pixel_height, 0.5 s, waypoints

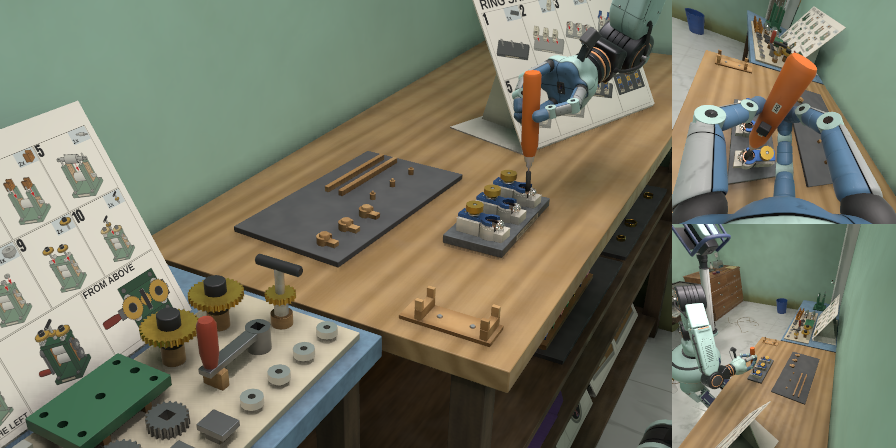R 276 418 1176, -76 22 -61, -61 8 79, 12, tips 0 -31 146, 5 3 143, -4 3 145. Base. Camera 584, -1 46 89, 100 2 0

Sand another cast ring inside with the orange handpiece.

R523110165498501500515t500533484i470482471m533480465 B500500500
